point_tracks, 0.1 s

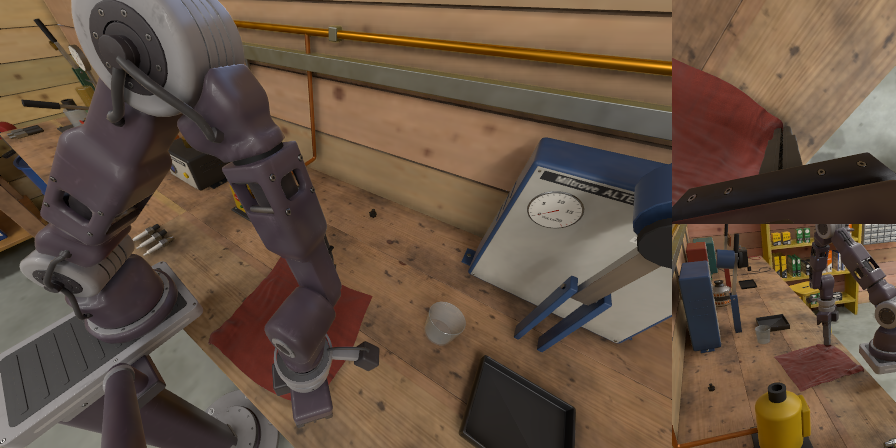R -42 290 430, -2 73 68, 25 66 -70, 2. Camera 531, 0 -73 -69
0: (306.0, 369.7, 0.349)
1: (309.3, 386.0, 0.438)
2: (311.6, 400.6, 0.423)

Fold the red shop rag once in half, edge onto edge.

0: (318.7, 343.7, 0.348)
1: (317.8, 365.4, 0.438)
2: (318.8, 380.3, 0.421)
